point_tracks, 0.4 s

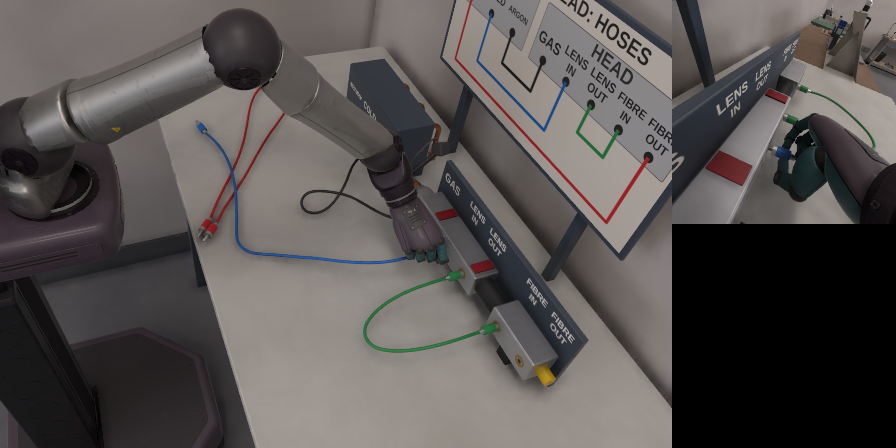R 184 56 1098, 24 54 80, 39 71 -59, 3, tips 17 33 106, 19 58 108, 7 45 62, -10 44 55, -22 42 51. Base. Camera 874, 9 -67 -74
0: (423.8, 217.9, 1.001)
1: (427.8, 247.9, 1.104)
2: (433.6, 256.7, 1.091)
3: (0.017, 0.033, 0.106)
4: (0.019, 0.058, 0.108)
5: (0.007, 0.045, 0.062)
6: (-0.010, 0.044, 0.055)
7: (-0.022, 0.042, 0.051)
base: (0.000, 0.000, 0.000)

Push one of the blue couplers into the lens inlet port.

0: (428.3, 213.1, 1.008)
1: (433.0, 245.0, 1.109)
2: (437.6, 252.7, 1.097)
3: (0.019, 0.050, 0.097)
4: (0.022, 0.040, 0.097)
5: (0.007, 0.044, 0.063)
7: (-0.021, 0.042, 0.051)
base: (0.000, 0.000, 0.001)
